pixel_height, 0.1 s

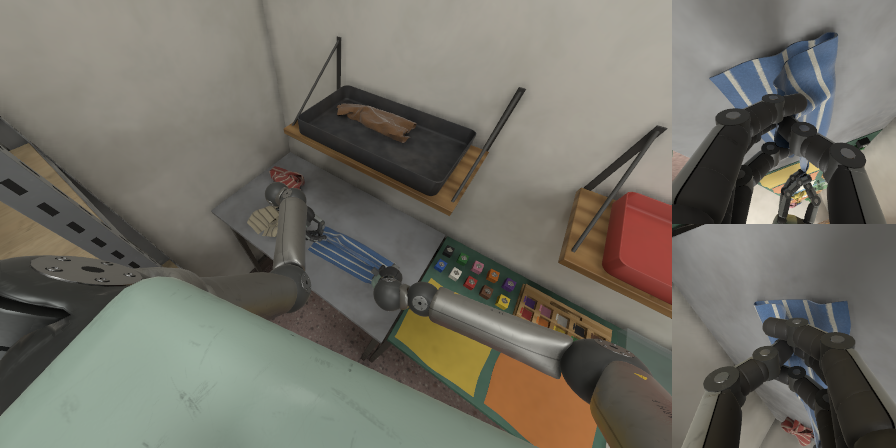R 169 761 335, 18 80 57, -64 54 -55, 0, tips 0 -1 142, 23 -7 142, 0 10 149, -23 -9 142. L -62 761 491, 51 85 -9, 70 -35 62, 0, tips 0 3 143, 23 9 142, 0 -12 150, -23 8 143. Base. Head 23 54. Camera 829, 0 81 58, 100 0 0

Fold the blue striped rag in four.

R386273067500499500501t500513492i500500500m500481491r500499499 L318234067500500500501t500486492i500500500m500521491r500502498 B500500500 E499500
